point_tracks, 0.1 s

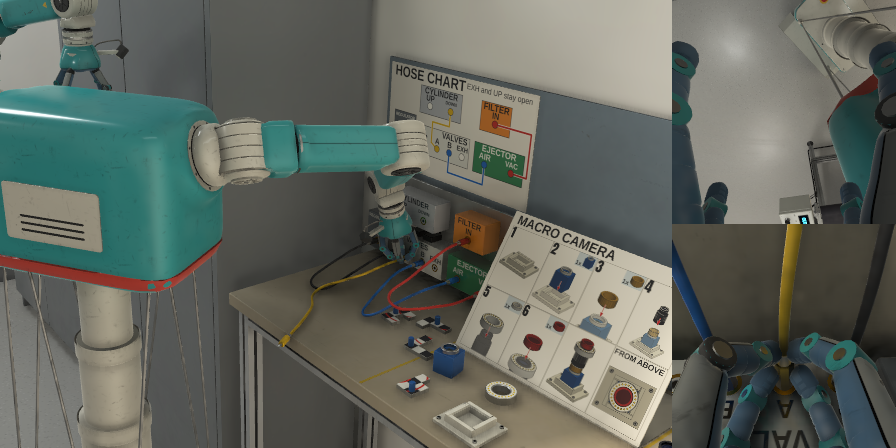R 155 78 1917, 20 83 52, 11 -55 83, 13, tips 0 -11 121, 11 0 123, 0 15 123, -14 0 123. L -530 -252 1698, -2 93 37, 95 14 -28, 126, tips 0 73 123, 73 0 123, 0 -73 123, -73 0 123. Camera 835, 3 -93 -37
0: (391.8, 213.7, 1.854)
1: (399.8, 259.9, 1.903)
2: (400.5, 251.9, 1.930)
3: (0.000, -0.011, 0.121)
4: (0.011, 0.000, 0.123)
5: (0.000, 0.015, 0.123)
6: (-0.014, 0.000, 0.123)
10: (77.9, 46.0, 1.654)
11: (113.5, 106.8, 1.678)
12: (53.9, 100.3, 1.719)
13: (0.000, 0.073, 0.123)
14: (0.073, 0.000, 0.123)
15: (0.000, -0.073, 0.123)
16: (-0.073, 0.000, 0.123)

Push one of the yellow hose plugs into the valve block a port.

0: (391.3, 213.5, 1.853)
1: (399.3, 260.8, 1.898)
2: (400.2, 250.5, 1.933)
3: (0.000, -0.021, 0.123)
4: (0.021, 0.000, 0.123)
5: (0.000, 0.021, 0.123)
6: (-0.020, 0.000, 0.123)
10: (77.6, 46.0, 1.654)
11: (113.3, 106.8, 1.677)
12: (53.6, 100.3, 1.719)
